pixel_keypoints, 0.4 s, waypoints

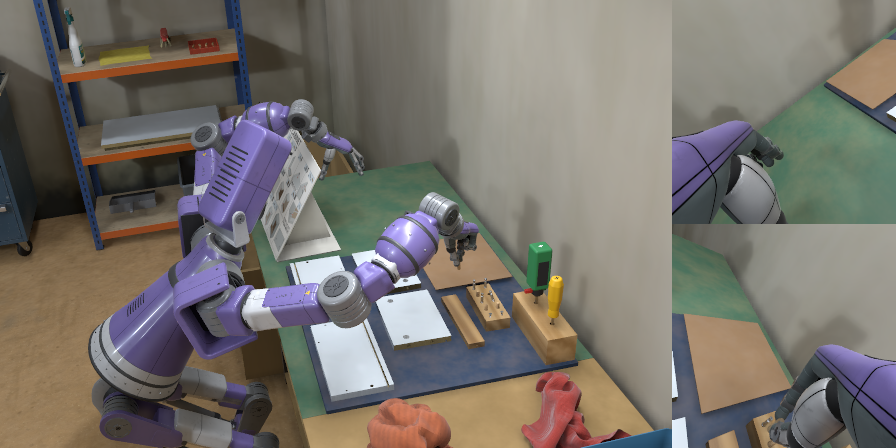R 299 84 1862, 11 85 52, 61 -47 64, 0, tips 14 36 124, 16 54 125, 7 44 63, -10 42 56. L 16 -148 2276, 6 87 49, -98 14 -14, 96, tips 15 12 123, 21 -106 124, 4 -106 125, -13 -107 122. Base. Camera 1999, -6 -87 -49

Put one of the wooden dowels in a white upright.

R559496499560560499561553501t501508498i501492497m500500500r500500501 L502369500485428500523420500 B500500500
